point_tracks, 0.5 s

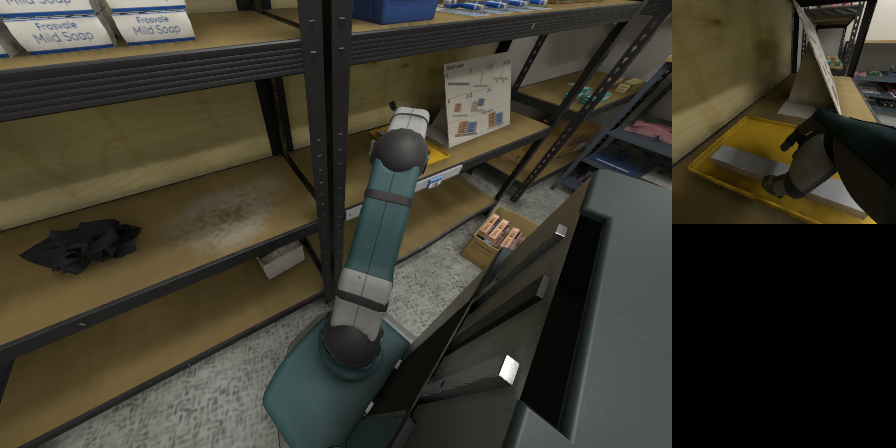R 257 -352 908, -32 8 94, 87 -36 33, 28, tips 15 17 124, 15 76 125, 6 43 74. Base. Head -46 49. Camera 1129, 0 -66 -75
0: (418.3, 121.2, 0.794)
1: (393.7, 137.6, 0.900)
2: (403.0, 134.8, 0.916)
3: (0.015, 0.017, 0.124)
4: (0.015, 0.076, 0.125)
5: (0.006, 0.043, 0.074)
base: (0.000, 0.000, 0.000)
head: (-0.808, 0.849)

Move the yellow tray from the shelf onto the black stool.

0: (416.0, 128.5, 0.816)
1: (392.3, 143.9, 0.921)
2: (401.1, 141.0, 0.937)
3: (0.016, 0.017, 0.124)
4: (0.016, 0.076, 0.125)
5: (0.006, 0.044, 0.074)
head: (-0.806, 0.849)
